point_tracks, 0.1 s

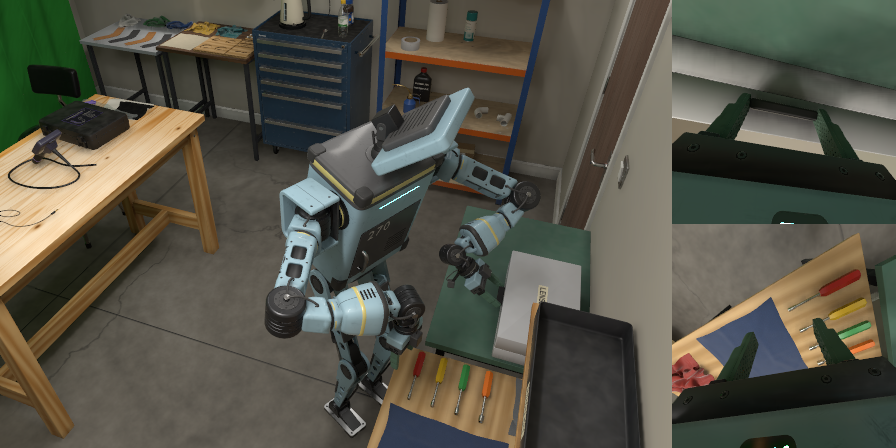R 182 360 1475, 1 78 63, 59 -51 62, 70. L 535 232 1771, 76 63 15, 35 -59 72, 80. Base. Camera 2192, 0 -77 -63
0: (404.3, 325.3, 1.400)
1: (392.8, 365.0, 1.447)
2: (409.4, 343.3, 1.503)
10: (470.9, 270.6, 1.753)
11: (499.1, 282.9, 1.807)
12: (495.1, 303.7, 1.735)
base: (0.000, 0.000, 0.000)

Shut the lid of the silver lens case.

0: (404.5, 325.6, 1.400)
1: (392.9, 365.2, 1.447)
2: (409.5, 343.5, 1.503)
10: (471.1, 271.5, 1.756)
11: (498.9, 284.8, 1.808)
12: (494.9, 304.3, 1.740)
